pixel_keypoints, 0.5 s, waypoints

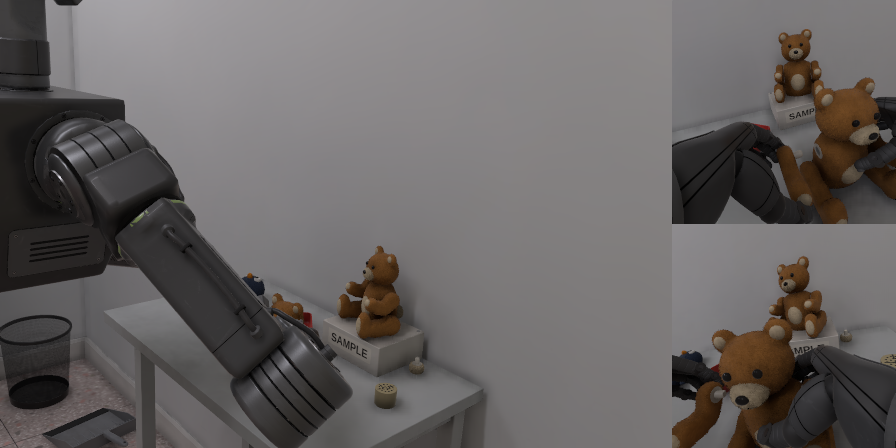R -89 220 1095, -49 35 80, 83 -9 55, 54, tips 12 6 104, 18 73 105, 3 73 105, -11 72 102, -23 76 91. L -169 192 1146, 34 93 -15, -71 14 -69, 61, tips 13 -4 105, 18 -80 105, 3 -74 105, -10 -71 102, -22 -71 93. Base. Camera 562, 6 -97 -25

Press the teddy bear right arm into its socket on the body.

R480661502435688506462678497t504547483i499475496m500489498r500493499l500495501 L389561500394658505423645496t501482499i499514501m501506500r500500500l500498499 B500500500
